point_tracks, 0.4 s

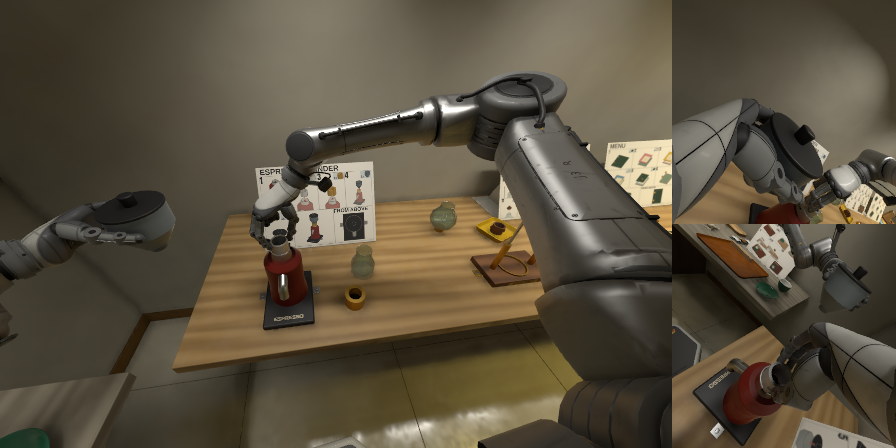R -141 38 555, 1 79 61, -92 25 -31, 35, tips 14 26 134, 26 78 135, 8 77 135, -11 47 60. L -383 -13 441, 92 -11 37, 37 59 -72, 98, tips 9 6 133, 25 -109 135, 7 -107 135, -11 -107 132. Base. Head -13 39. Camera 608, 0 -77 -63
0: (268.9, 196.3, 0.482)
1: (289.1, 235.3, 0.564)
2: (266.8, 241.3, 0.547)
3: (0.014, 0.026, 0.134)
4: (0.026, 0.078, 0.135)
5: (0.008, 0.077, 0.135)
6: (-0.011, 0.047, 0.060)
10: (56.1, 223.5, 0.396)
11: (132.0, 235.5, 0.399)
12: (147.7, 201.0, 0.484)
13: (0.009, 0.006, 0.133)
14: (0.025, -0.109, 0.135)
15: (0.007, -0.107, 0.135)
16: (-0.011, -0.107, 0.132)
base: (0.000, 0.000, 0.000)
head: (-0.220, 0.682)

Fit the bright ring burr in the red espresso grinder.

0: (269.6, 200.2, 0.488)
1: (286.6, 239.0, 0.568)
2: (270.6, 243.4, 0.555)
3: (0.014, 0.058, 0.123)
4: (0.023, 0.060, 0.130)
5: (0.006, 0.061, 0.130)
6: (-0.011, 0.046, 0.060)
10: (55.8, 223.4, 0.396)
11: (133.0, 232.8, 0.404)
12: (146.7, 202.8, 0.478)
13: (0.005, -0.038, 0.133)
14: (0.024, -0.089, 0.138)
15: (0.006, -0.088, 0.134)
16: (-0.010, -0.101, 0.133)
